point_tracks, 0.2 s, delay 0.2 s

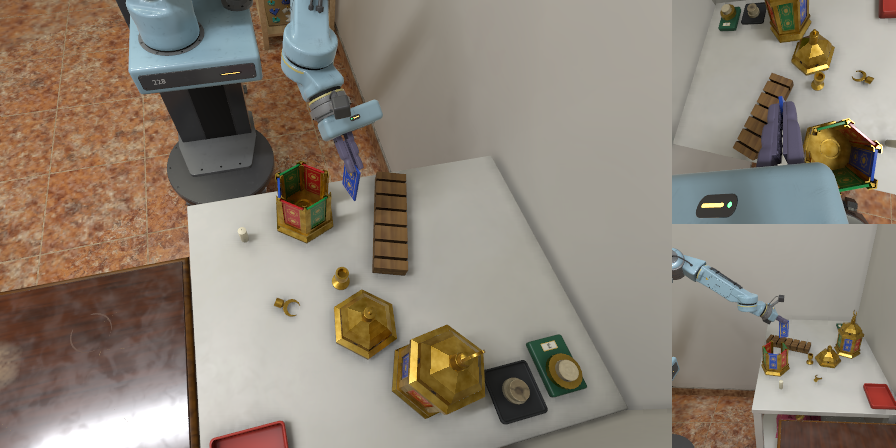R 29 -101 625, 38 91 17, -87 41 -27, 2. Camera 707, 5 -48 -88
0: (324.9, 95.4, 0.605)
1: (357.6, 161.3, 0.628)
2: (346.3, 166.1, 0.622)

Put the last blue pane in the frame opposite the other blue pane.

0: (323.8, 76.9, 0.609)
1: (339.7, 149.0, 0.623)
2: (328.2, 150.5, 0.621)
